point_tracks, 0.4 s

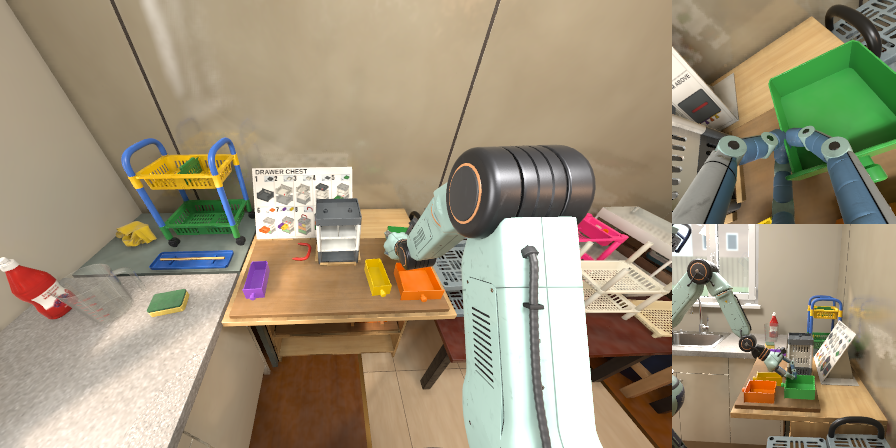R 202 67 832, -3 -5 100, 52 85 6, 0, tips 0 -6 145, 7 6 146, -6 2 145. Base. Camera 653, 0 -79 -61
0: (399.5, 245.8, 0.712)
1: (388.0, 238.6, 0.831)
2: (390.7, 243.2, 0.832)
3: (0.000, -0.006, 0.145)
4: (0.007, 0.006, 0.146)
5: (-0.006, 0.002, 0.145)
base: (0.000, 0.000, 0.000)

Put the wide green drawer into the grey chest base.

0: (399.6, 245.0, 0.711)
1: (384.5, 231.8, 0.829)
2: (394.4, 248.5, 0.833)
3: (0.000, 0.027, 0.117)
4: (-0.033, -0.019, 0.100)
5: (0.033, -0.019, 0.100)
